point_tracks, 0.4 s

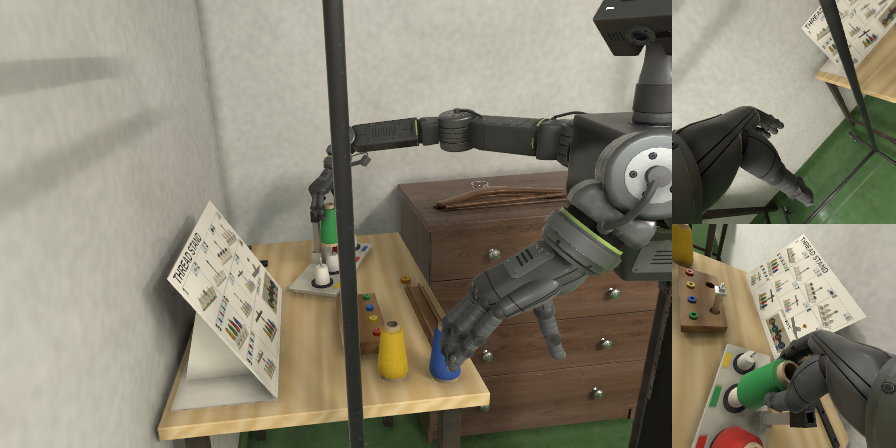R -21 -28 1280, 8 94 34, -71 30 -64, 37, tips 12 11 104, 20 61 106, 5 60 105, -8 36 47, -18 35 43. L 162 121 468, 6 93 35, 99 -2 -11, 81, tips 13 10 103, 18 -89 104, 3 -89 105, -11 -90 102, -24 -88 86. Base. Camera 605, -6 -93 -35
0: (322.8, 168.4, 1.239)
1: (334.6, 209.5, 1.299)
2: (319.1, 215.6, 1.262)
3: (0.012, 0.011, 0.104)
4: (0.020, 0.061, 0.106)
5: (0.005, 0.060, 0.105)
6: (-0.008, 0.036, 0.047)
7: (-0.018, 0.035, 0.043)
10: (510.6, 233.6, 0.426)
11: (556.4, 348.7, 0.462)
12: (449.2, 347.9, 0.474)
13: (0.013, 0.010, 0.103)
14: (0.018, -0.089, 0.104)
15: (0.003, -0.089, 0.105)
16: (-0.011, -0.090, 0.102)
17: (-0.024, -0.088, 0.086)
base: (0.000, 0.000, 0.000)

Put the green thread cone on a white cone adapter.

0: (323.3, 176.9, 1.247)
1: (333.1, 218.2, 1.302)
2: (321.8, 222.9, 1.274)
3: (0.013, 0.025, 0.103)
4: (0.020, 0.054, 0.104)
5: (0.005, 0.054, 0.103)
6: (-0.008, 0.035, 0.048)
7: (-0.018, 0.035, 0.042)
10: (510.8, 233.7, 0.426)
11: (556.5, 348.8, 0.462)
12: (449.3, 348.0, 0.474)
